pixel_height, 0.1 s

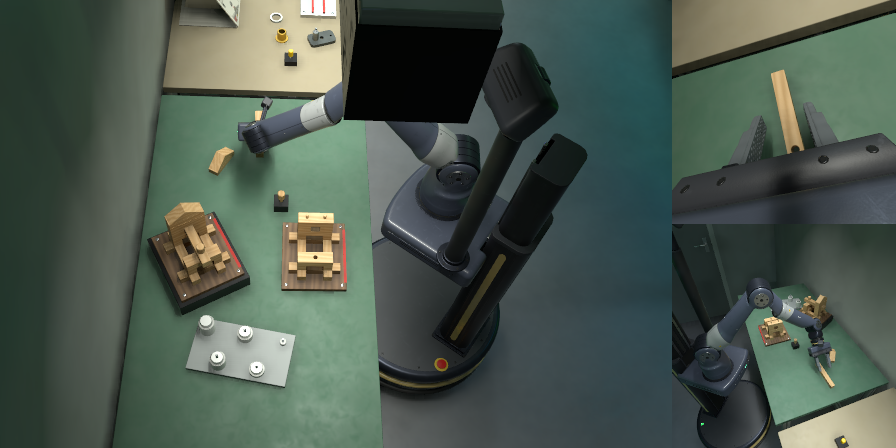R -104 1561 1236, -5 71 70, 100 0 7, 48. Base. Camera 1620, 7 86 51, 100 -8 0

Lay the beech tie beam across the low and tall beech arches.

R258128044 B500500500
